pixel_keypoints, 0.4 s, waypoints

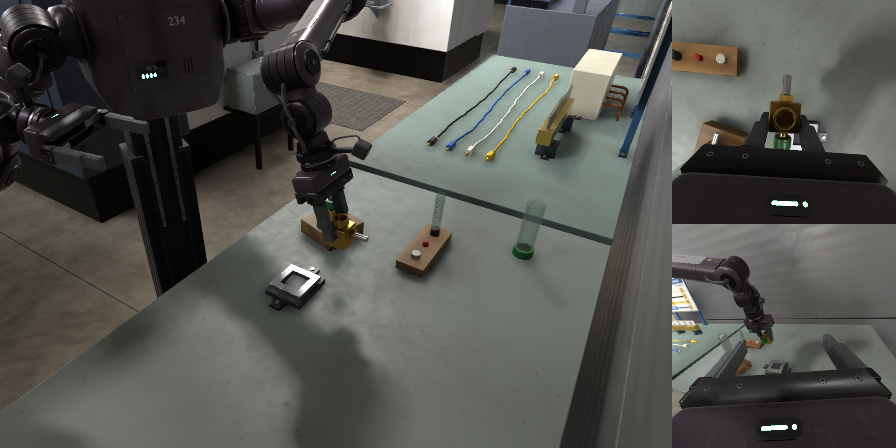R -336 -125 759, 97 22 -13, -24 58 -78, 110. L 1 7 874, 23 88 41, -53 47 -71, 40. Base. Camera 628, 2 -83 -56

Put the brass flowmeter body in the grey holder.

R217356501307353501259409501 L440453523450552526466531517 B500500500
